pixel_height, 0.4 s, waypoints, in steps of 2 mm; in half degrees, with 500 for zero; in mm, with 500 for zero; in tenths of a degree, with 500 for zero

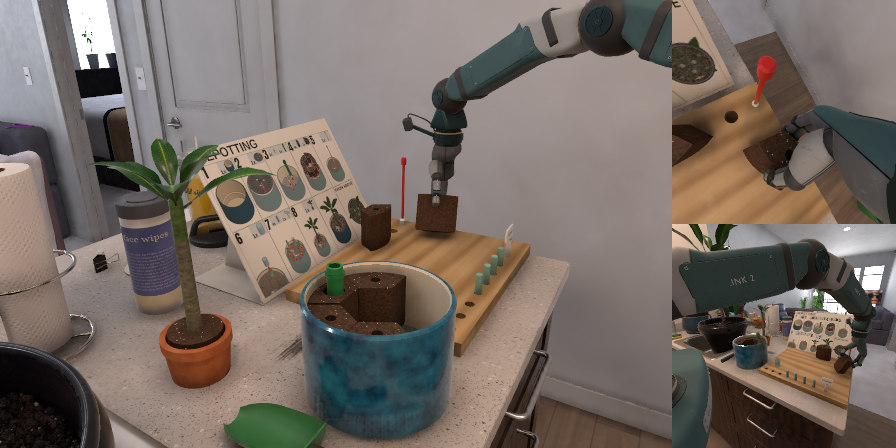R 214 357 1029, -17 80 -58, 22 60 77, 45, tips 15 18 124, 24 77 125, 7 77 125. Base. Camera 1358, -1 36 93, 100 3 0

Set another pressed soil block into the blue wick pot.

R436200506500500500485t500511498i500494499m500494499 B500500500
